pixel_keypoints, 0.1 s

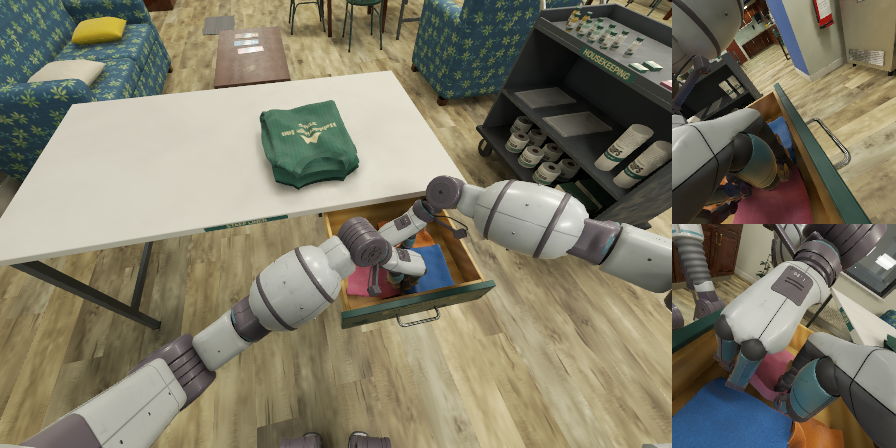R 160 95 796, -1 62 79, -98 15 -13, 0, tips 22 41 153, 31 60 154, 6 59 154. L 179 168 741, 3 61 79, -98 19 -10, 0, tips 20 -51 153, 30 -62 154, 5 -62 155. Base. Head 0 55. Camera 1425, 0 -57 -82

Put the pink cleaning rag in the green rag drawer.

R560510500555545500549547500t501519494i498490496m501497498 L572556501561589501567587501t503484494i499509496m501507496 B500500500 E500499
